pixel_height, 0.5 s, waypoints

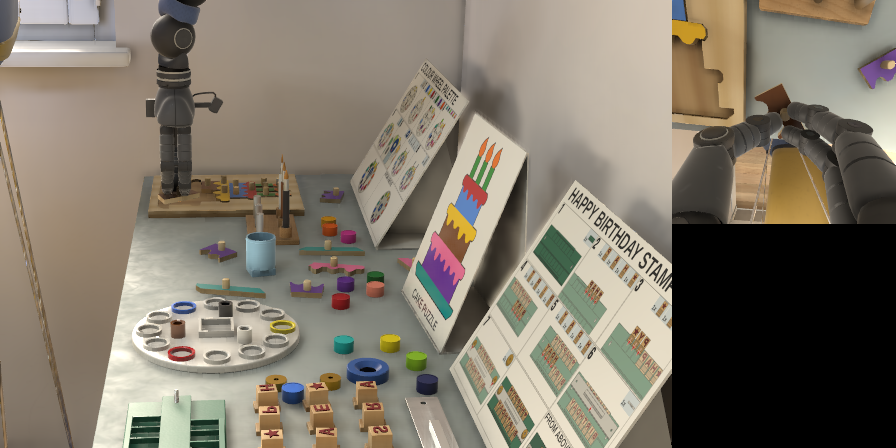R -278 560 1942, -1 100 -1, 17 -1 -99, 1, tips 0 -13 176, 15 13 178, -15 8 177. Camera 648, 1 31 95, 100 -2 0

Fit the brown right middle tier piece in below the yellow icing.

R189171090500595499499t500504498i500496499m500500499
